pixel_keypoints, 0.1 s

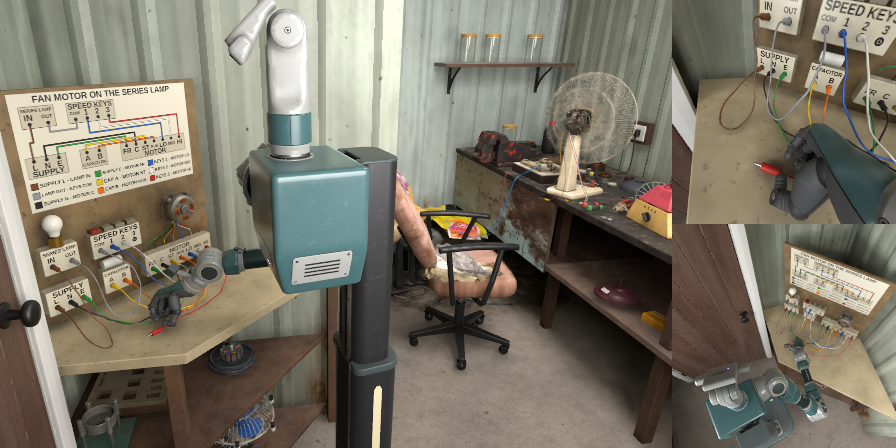R -471 272 1281, -25 97 -3, -83 -20 52, 11, tips 18 28 106, 17 66 108, 6 43 74, -10 40 66, -22 39 60. Base. Camera 1520, 0 -94 -35

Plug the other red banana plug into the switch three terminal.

R336583501330650499320644502t500500500i500501501m500500500r500500500l500500500 B500500500
